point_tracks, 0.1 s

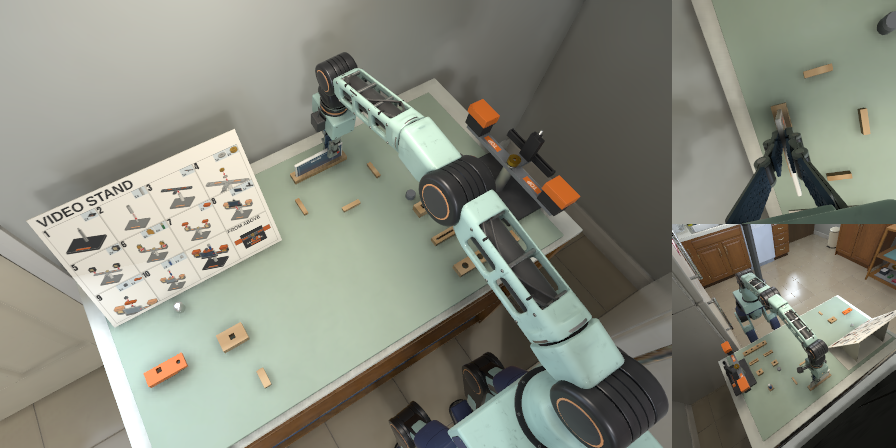R -15 -194 1127, -6 36 93, 51 81 -28, 8. Base. Camera 987, 0 -47 -88
0: (331.8, 120.2, 1.016)
1: (326.6, 143.2, 1.131)
2: (332.1, 151.4, 1.123)
base: (0.000, 0.000, 0.000)

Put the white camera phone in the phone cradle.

0: (340.4, 105.2, 0.972)
1: (334.3, 132.1, 1.086)
2: (338.9, 138.0, 1.081)
base: (0.000, 0.000, -0.001)
